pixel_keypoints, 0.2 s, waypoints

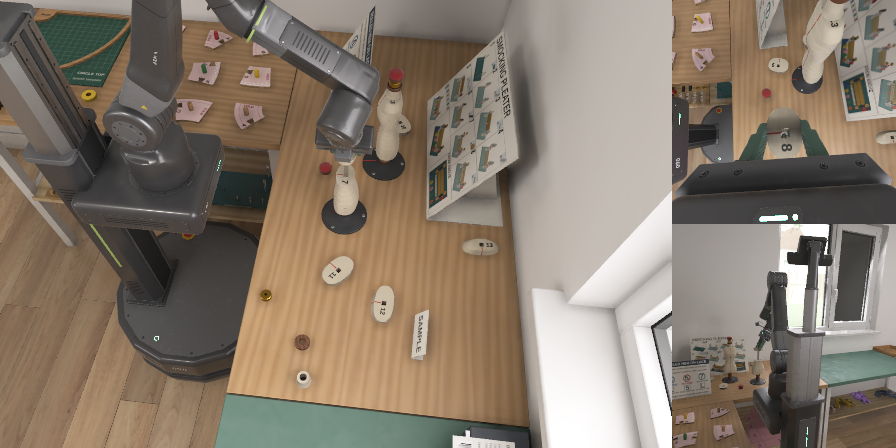R 22 -160 1107, 4 8 100, 99 11 -5, 46. Base. Camera 1096, 1 -54 -84

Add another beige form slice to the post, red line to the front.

R507387534496403530521407530 B500500500
